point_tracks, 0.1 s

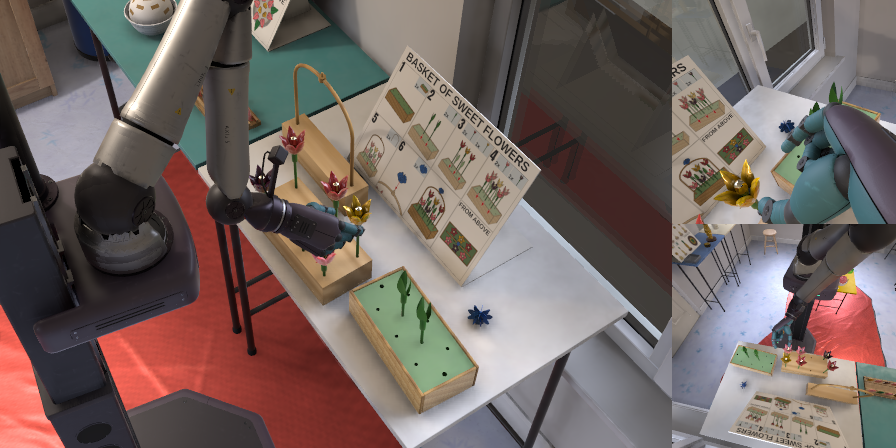R 15 -6 1595, 46 -5 89, 79 48 -38, 33, tips 15 14 124, 15 80 126, 7 44 75, -10 40 66, -22 39 60. Base. Camera 2284, 0 -62 -78
0: (311.3, 223.1, 1.489)
1: (331.9, 212.8, 1.605)
2: (355.3, 226.9, 1.585)
3: (0.015, 0.014, 0.124)
4: (0.015, 0.080, 0.126)
5: (0.007, 0.044, 0.075)
6: (-0.010, 0.040, 0.066)
7: (-0.022, 0.039, 0.060)
base: (0.000, 0.000, 0.000)

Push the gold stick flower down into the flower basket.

0: (309.9, 220.8, 1.491)
1: (328.9, 208.9, 1.608)
2: (353.0, 222.0, 1.588)
5: (0.006, 0.044, 0.075)
6: (-0.010, 0.040, 0.065)
7: (-0.021, 0.039, 0.060)
